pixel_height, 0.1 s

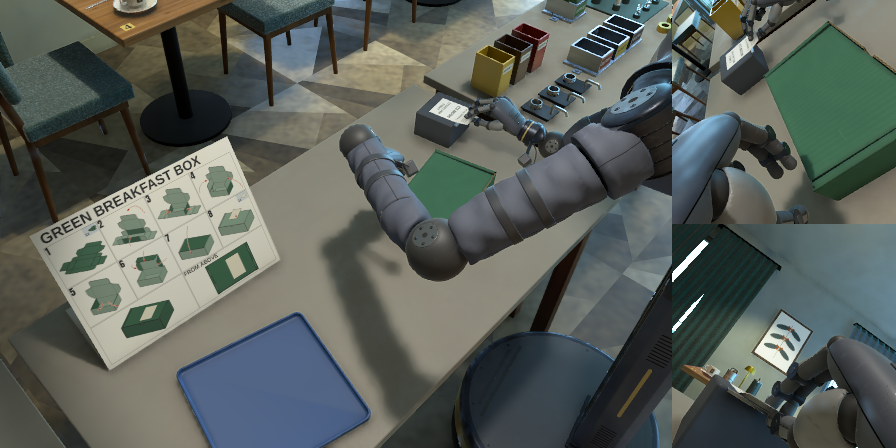R 356 989 1337, -71 47 53, -38 -88 28, 0, tips 15 40 124, 23 53 125, 6 53 125, -10 40 63, -21 39 57. L 111 929 988, -1 100 0, -54 0 -84, 32, tips 15 -24 124, 24 -70 125, 6 -71 125, -10 -40 66, -22 -40 59. Base. Camera 1071, 0 72 69, 100 0 0

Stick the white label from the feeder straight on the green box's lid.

R472111099t501508497i499495498m500494497r500500498l501501498 L386190143500500500499t500500500i500500500m500500500r500500499l500500500 B500500500
